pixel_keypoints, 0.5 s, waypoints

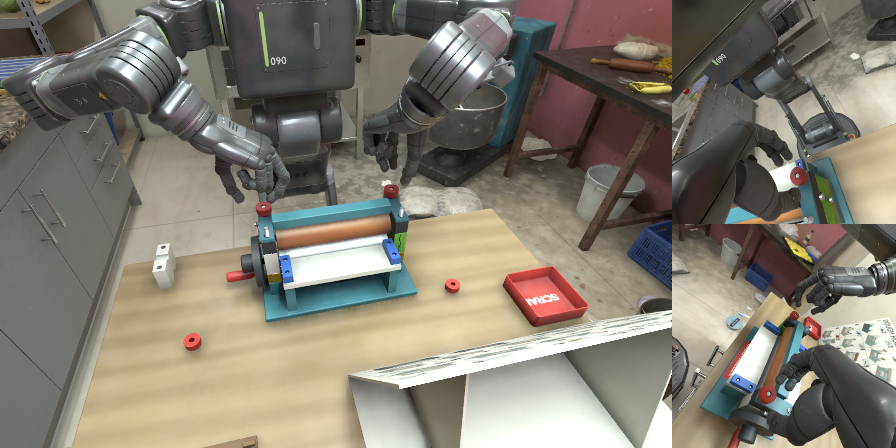R -128 -47 590, 1 77 64, 99 -10 11, 33, tips 15 23 124, 24 71 125, 6 71 125, -10 40 66, -22 39 59. L 101 -89 621, 2 77 64, 42 57 -70, 34, tips 14 -22 124, 24 -72 126, 7 -72 125, -10 -40 66, -22 -39 59. Base. Camera 1429, -1 -76 -64

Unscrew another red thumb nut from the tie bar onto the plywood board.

R414371546411473541440469540t500500500m500501500r500500500l500500500 L561348546561458545549434539t500499500l500500500 B500500500
